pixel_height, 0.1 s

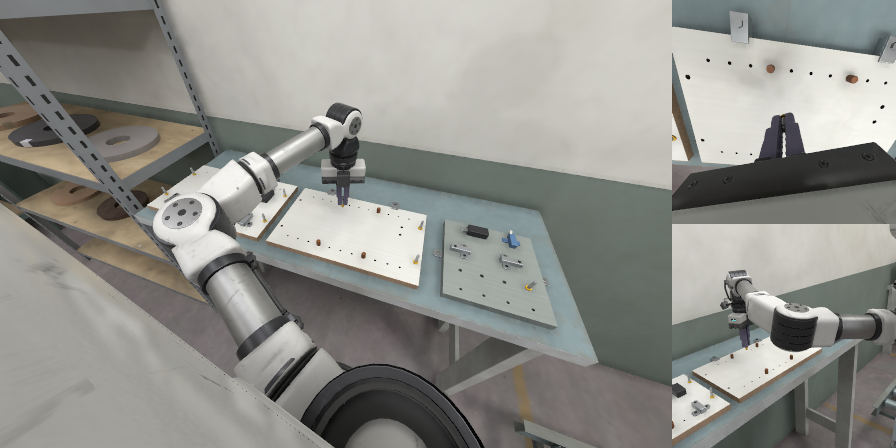R 20 426 512, 1 100 -1, 100 -1 1, 6. Base. Head 28 46. Camera 493, 0 72 70, 100 0 0

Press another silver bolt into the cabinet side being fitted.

R325193068501500500494 B500500500
